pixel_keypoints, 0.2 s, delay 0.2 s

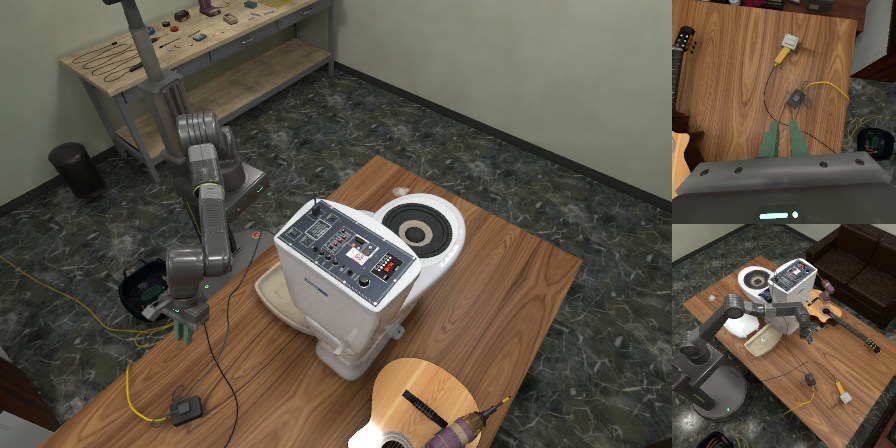R -368 274 953, -19 84 50, -89 -37 27, 14. Camera 1351, 1 -64 -77

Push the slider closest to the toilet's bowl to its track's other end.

R347558418359625425347621418
